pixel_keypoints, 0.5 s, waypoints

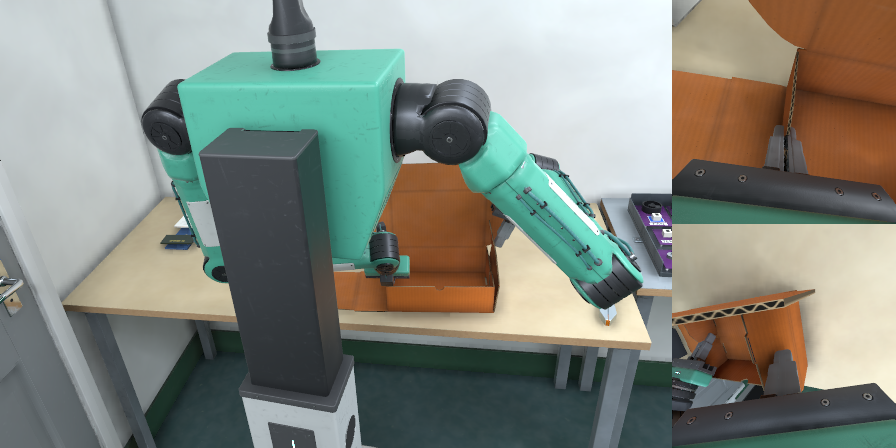R 411 44 1410, -29 80 52, 95 32 4, 0. L 144 148 1499, 16 41 90, 99 0 -17, 3. Base. Camera 925, -9 -86 -50

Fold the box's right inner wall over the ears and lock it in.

R682467501656523501664527501 L550559501556582501550582500 B500500500
